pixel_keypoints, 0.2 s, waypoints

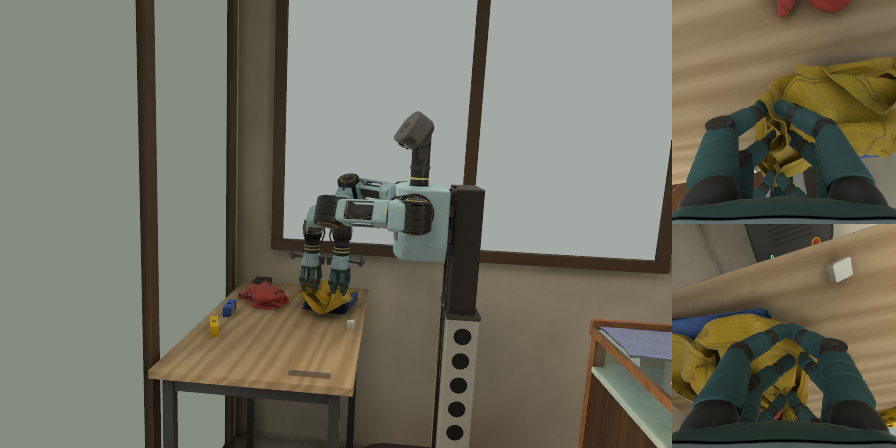R 14 243 1906, -4 99 16, -34 14 -93, 0, tips 19 -2 131, 19 7 133, -19 21 132, -19 6 127. L -95 235 1942, -5 99 16, 34 -14 93, 0, tips 19 -3 129, 19 -18 132, -19 -8 132, -19 7 128. Base. Camera 1450, 4 -99 -16

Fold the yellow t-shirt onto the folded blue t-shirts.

R504537502504583503502585503t500527482i500461469m500459475r500527477 L473533497473579498471581497t500480486i500541474m500537471r500472481 B500500500
